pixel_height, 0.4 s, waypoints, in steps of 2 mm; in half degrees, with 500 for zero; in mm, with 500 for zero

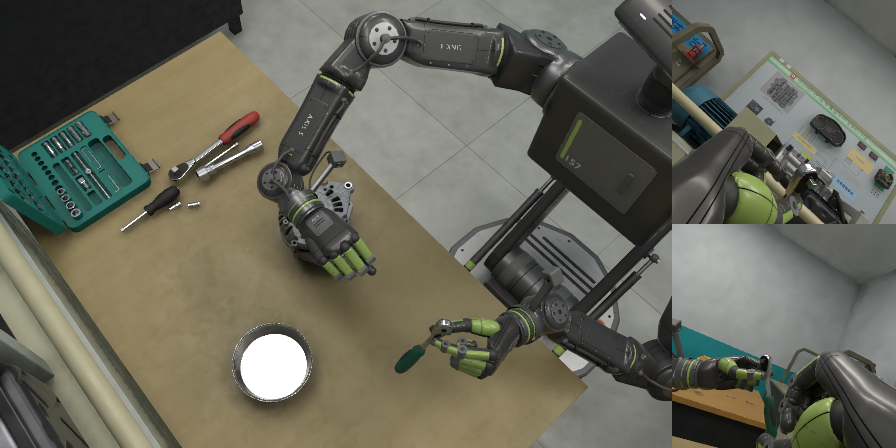R 52 967 427, 60 59 -54, 24 -78 -58, 0, tips 20 19 125, 19 31 93, 6 33 86, -9 30 83, -19 32 72. L 150 950 314, -98 -14 11, 4 40 91, 1, tips 17 -36 124, 17 -57 125, 7 -45 63, -10 -43 56, -22 -42 51. Camera 1968, -1 88 47, 100 1 0

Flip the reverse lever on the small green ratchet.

R372273500t500500500i500500499m500500499r500500500l500500500 L421353488526462490499t501481493i503518492r500501500l500500500
